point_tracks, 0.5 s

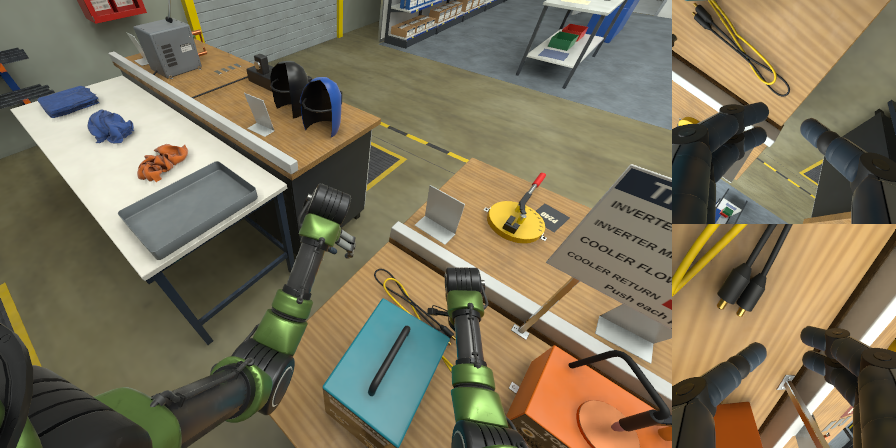R 365 280 909, 32 33 89, 10 -94 31, 28, tips 0 -23 145, 12 22 146, -12 23 147. L 12 73 844, 40 50 77, -89 0 46, 27, tips 0 23 146, 12 -21 146, -12 -22 147. Base. Camera 978, 0 -67 -74
0: (460.5, 315.5, 0.803)
1: (459.0, 326.7, 0.902)
2: (458.6, 309.6, 0.917)
3: (0.000, -0.023, 0.145)
4: (0.012, 0.022, 0.146)
5: (-0.012, 0.023, 0.147)
10: (320.2, 228.3, 0.752)
11: (331.9, 249.2, 0.855)
12: (347.1, 249.8, 0.833)
13: (0.000, 0.023, 0.146)
14: (0.012, -0.021, 0.146)
15: (-0.012, -0.022, 0.147)
base: (0.000, 0.000, 0.000)

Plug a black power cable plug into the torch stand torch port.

0: (439.5, 306.8, 0.846)
1: (443.0, 328.6, 0.925)
2: (451.8, 315.6, 0.935)
3: (0.000, -0.023, 0.146)
5: (-0.012, 0.022, 0.146)
10: (316.9, 226.7, 0.747)
11: (329.4, 247.4, 0.851)
12: (344.5, 248.1, 0.829)
15: (-0.012, -0.021, 0.146)
